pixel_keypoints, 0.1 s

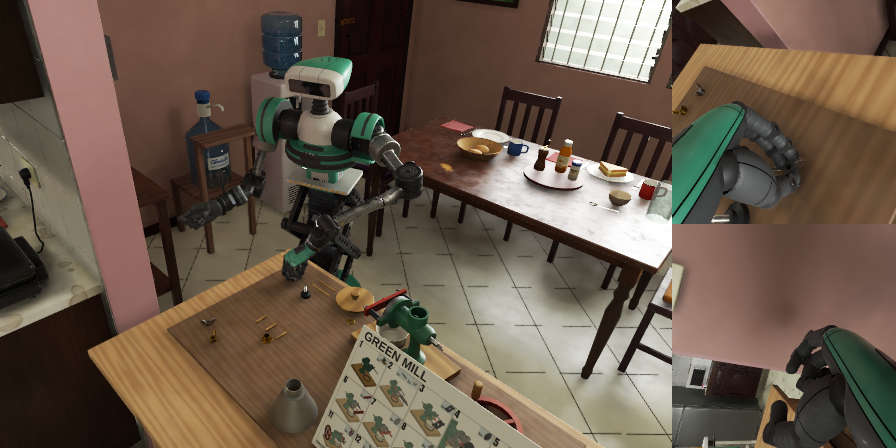R -491 -12 1605, -16 42 -90, -94 22 27, 19, tips 17 23 106, 17 70 107, 6 44 74, -10 40 66, -22 39 59. L -137 176 1623, -3 85 52, 97 -10 22, 9, tips 14 -33 124, 23 -57 126, 6 -58 125, -10 -40 61, -21 -39 55. Base. Camera 1026, 4 -85 -52

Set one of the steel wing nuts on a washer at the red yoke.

R368473500t500500501m500500500l500500500 L458531499462574498456576500t501493498i500503499m500504498r500500498l500500499 B500500500
